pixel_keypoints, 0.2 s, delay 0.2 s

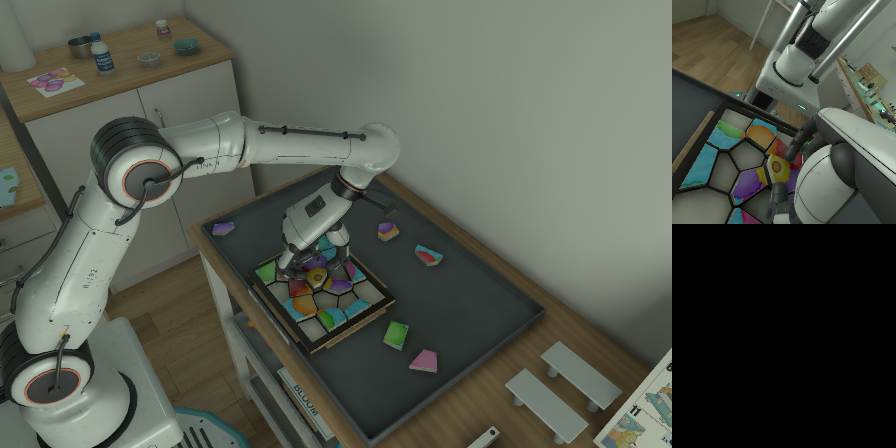R -41 103 1033, 3 74 67, -93 27 -25, 22, tips 24 37 154, 24 97 156, 9 64 89, -14 61 80, -31 60 72. Base. Camera 807, -3 -74 -68

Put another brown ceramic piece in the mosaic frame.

R476513502486573500474577504t500505499i501494498m500500500r500500500l501500500 B500500500
